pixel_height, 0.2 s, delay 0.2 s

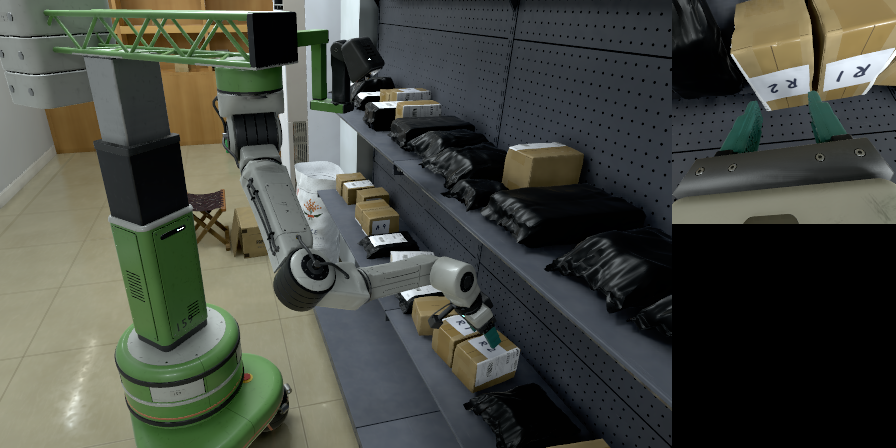R 362 727 903, 48 85 21, -40 0 92, 58. Camera 867, 0 43 90, 100 0 0

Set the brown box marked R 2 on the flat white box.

R489339113499500503500
